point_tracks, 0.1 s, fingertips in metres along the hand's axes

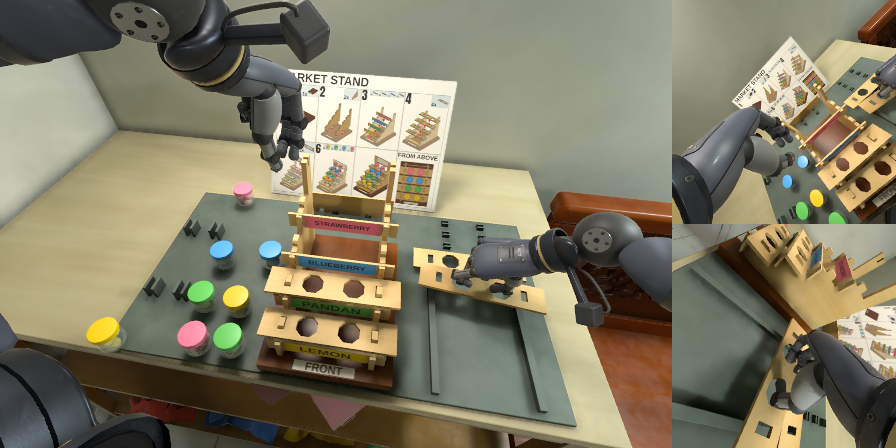R 265 118 616, 5 54 84, -97 -19 18, 17, tips 17 24 107, 17 68 108, 6 44 67, -9 40 60, -21 40 54. L -67 -85 408, 0 69 72, -37 67 -64, 13, tips 14 -33 124, 24 -61 125, 6 -61 125, -10 -40 66, -22 -39 59. Base. Head 22 46. Camera 1373, 0 -69 -72
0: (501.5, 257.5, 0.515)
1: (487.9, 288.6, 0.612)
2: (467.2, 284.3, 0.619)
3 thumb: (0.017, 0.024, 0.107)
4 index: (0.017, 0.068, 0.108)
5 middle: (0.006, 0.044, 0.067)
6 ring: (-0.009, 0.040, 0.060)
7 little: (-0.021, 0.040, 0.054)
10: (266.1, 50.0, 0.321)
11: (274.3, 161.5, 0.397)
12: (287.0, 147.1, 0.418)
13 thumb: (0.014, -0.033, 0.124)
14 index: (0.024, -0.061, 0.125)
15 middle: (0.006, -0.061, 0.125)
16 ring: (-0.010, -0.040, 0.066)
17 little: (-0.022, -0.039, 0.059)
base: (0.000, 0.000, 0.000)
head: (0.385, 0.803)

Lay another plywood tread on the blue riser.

0: (505.3, 244.7, 0.476)
1: (485.8, 279.2, 0.575)
2: (472.3, 276.5, 0.579)
3 thumb: (0.018, 0.032, 0.104)
4 index: (0.018, 0.061, 0.105)
5 middle: (0.006, 0.044, 0.065)
6 ring: (-0.010, 0.041, 0.058)
7 little: (-0.021, 0.041, 0.052)
10: (265.4, 49.9, 0.320)
11: (273.8, 161.6, 0.396)
12: (286.6, 147.1, 0.418)
13 thumb: (0.015, -0.034, 0.124)
15 middle: (0.006, -0.061, 0.126)
17 little: (-0.021, -0.039, 0.059)
